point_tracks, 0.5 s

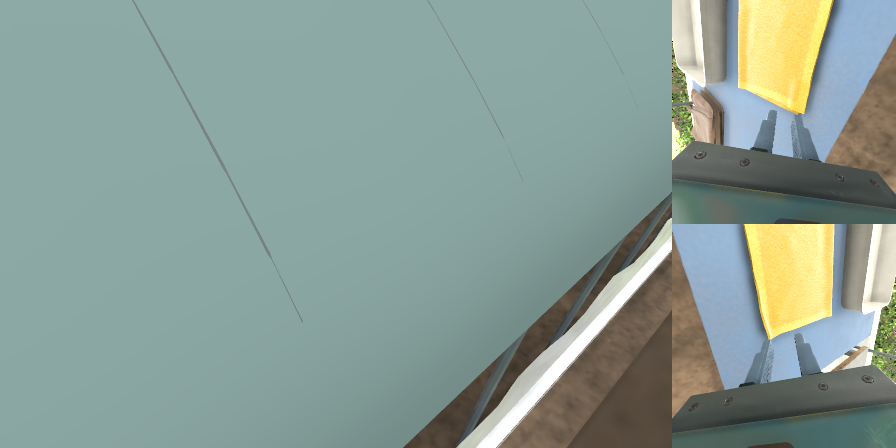R -657 166 1271, 45 86 22, 61 -12 -78, 30. L -450 44 1415, 39 91 16, -51 7 86, 22. Base. Camera 1065, 2 -75 -66
0: (94.7, 244.0, 1.245)
1: (115.9, 278.1, 1.291)
2: (119.4, 277.8, 1.251)
10: (185.4, 203.4, 1.396)
11: (199.8, 236.3, 1.433)
12: (202.7, 235.8, 1.397)
base: (0.000, 0.000, 0.000)

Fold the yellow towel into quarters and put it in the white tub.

0: (95.1, 245.7, 1.234)
1: (114.5, 279.5, 1.300)
2: (123.6, 278.9, 1.234)
10: (182.4, 202.6, 1.393)
11: (195.3, 235.2, 1.452)
12: (203.1, 234.3, 1.386)
